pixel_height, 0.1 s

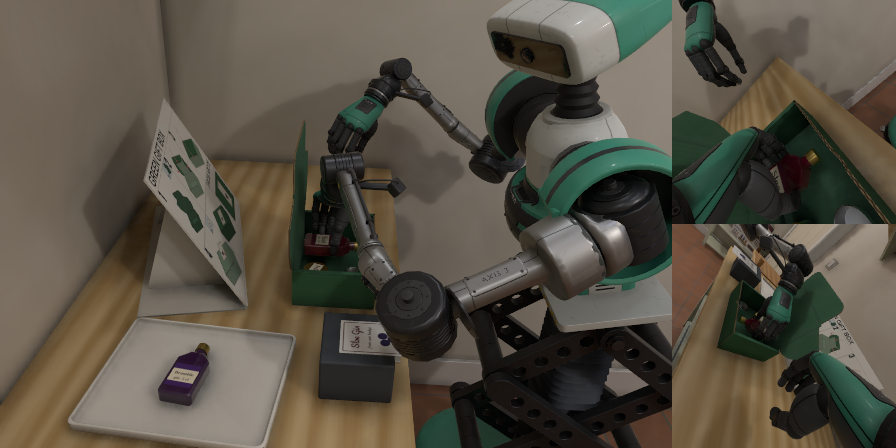R 53 528 1252, -27 96 1, -52 -14 -84, 30, tips 15 25 124, 21 69 125, 4 70 125, -12 70 122, -28 72 109. L 21 616 1035, -13 99 -5, -4 -5 -100, 47, tips 15 -15 124, 21 -77 125, 3 -77 126, -13 -78 122, -27 -72 109. Base. Camera 671, 2 49 87, 100 -4 0

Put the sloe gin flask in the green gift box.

R350157143500500500501t500500500i500500500m500500500r500500500l500500500 L333250030500500500485t500479496i500513498m500507499r500503500l500500500 B500500500
